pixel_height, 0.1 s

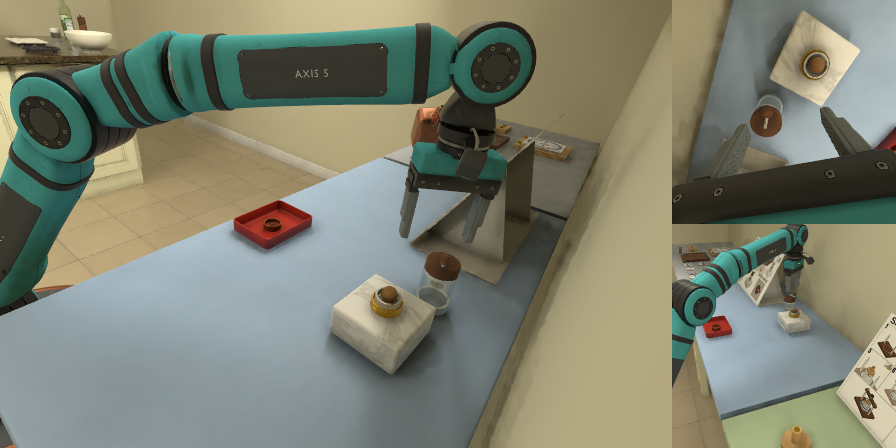R 174 256 441, -1 100 0, -100 -1 -2, 84. Camera 423, 5 51 86, 99 -10 0

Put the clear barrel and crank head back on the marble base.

R454229155
